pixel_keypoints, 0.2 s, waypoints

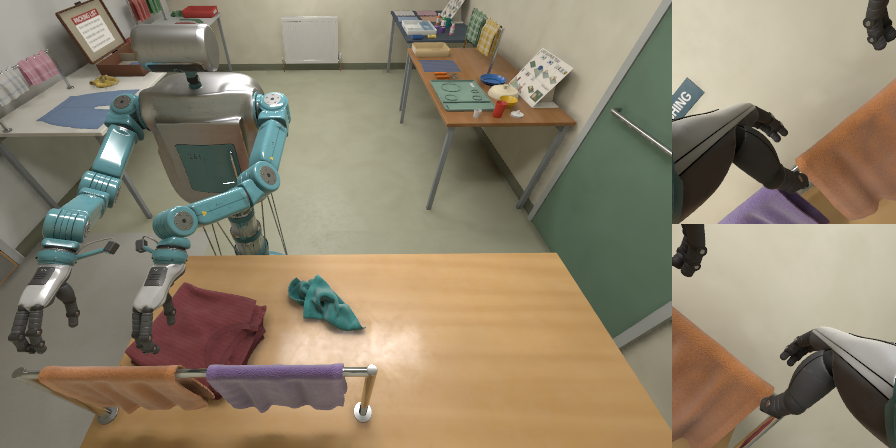R -563 220 615, 1 96 28, 0 28 -96, 65, tips 15 7 124, 21 87 125, 4 87 125. L -353 218 614, 1 94 34, 0 -34 94, 66, tips 15 -6 125, 21 -87 125, 4 -87 125. Base. Camera 1793, -1 -70 -72

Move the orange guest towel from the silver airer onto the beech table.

R205581499240642504200684494t500500500m500500500 L312582499335639503312685494t500500500i500499500m500500500 B500500500
